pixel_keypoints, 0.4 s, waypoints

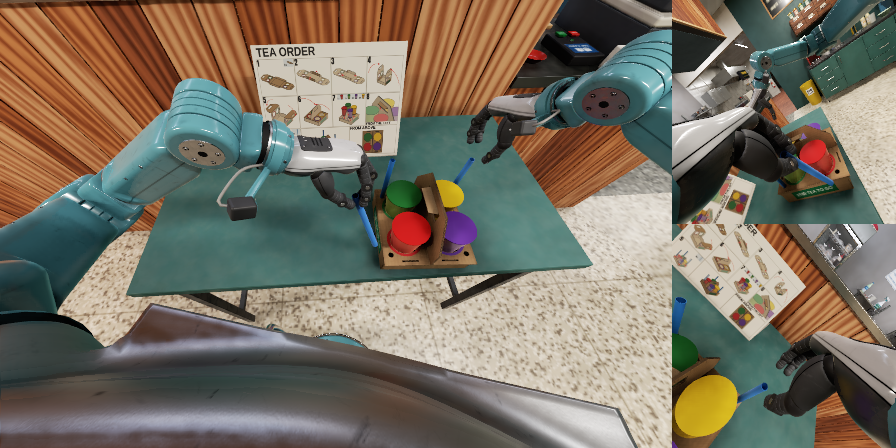R 304 -160 468, 3 45 89, -11 -89 45, 41, tips 15 19 125, 24 75 126, 6 75 125. L 32 -40 367, 37 51 78, -88 45 13, 5, tips 15 -37 124, 24 -55 126, 6 -58 125. Base. Camera 533, 0 -51 -86

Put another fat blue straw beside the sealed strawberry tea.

R685301500650403497638367503t500500500i500500500m500500501 L517402522536486510547480507t500496499i500501500m501501500 B500500500
